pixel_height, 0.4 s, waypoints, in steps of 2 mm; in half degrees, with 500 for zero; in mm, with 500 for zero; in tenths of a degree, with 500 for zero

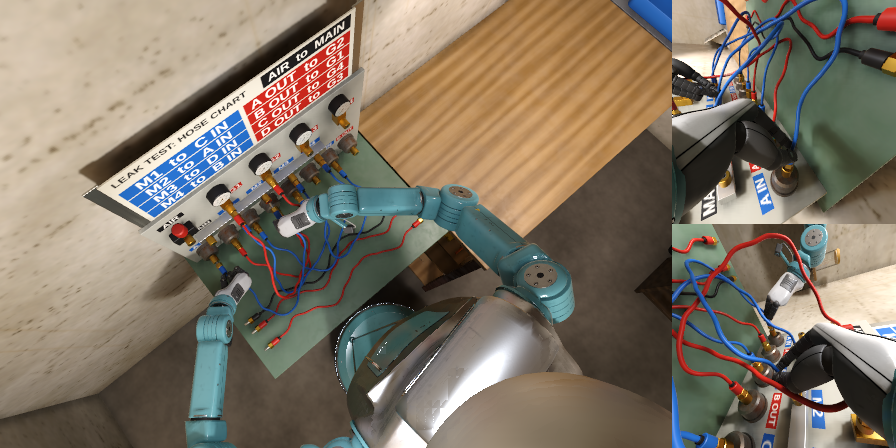R -139 1077 284, -41 84 35, -80 -15 -58, 0, tips 13 39 124, 17 56 126, 7 45 62. L -298 1164 150, -53 72 44, -74 -14 -66, 0, tips 13 -35 125, 17 -53 126, 7 -44 68. Base. Camera 2104, 0 97 25, 100 0 0

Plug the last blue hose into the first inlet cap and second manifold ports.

R281217516500500500501t503509497i501490497m500500500 L226272470500500500500t502492498i502509497m500500501 B500500500
